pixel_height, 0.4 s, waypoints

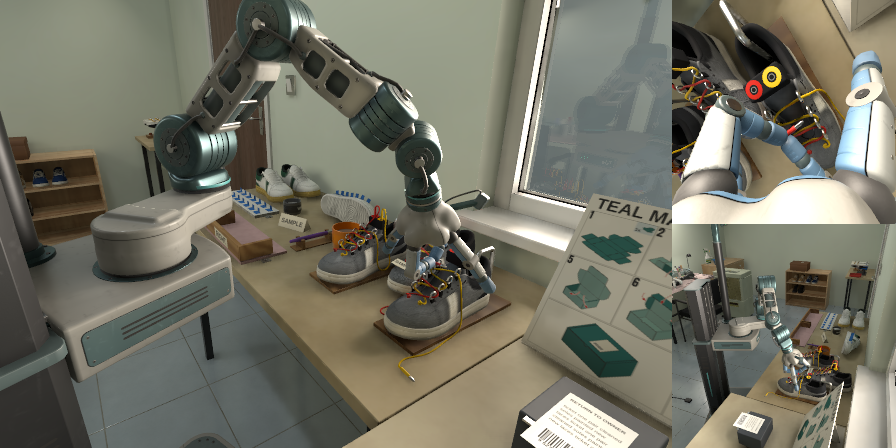R 191 342 669, 25 93 28, -65 37 -66, 0, tips 0 -8 128, 111 0 149, 0 8 128, -110 0 149. Base. Camera 456, 0 35 94, 100 0 0

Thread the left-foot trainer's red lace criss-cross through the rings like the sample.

R432277091504495494500t500505495i491500505m500491492r509500505 B500500500
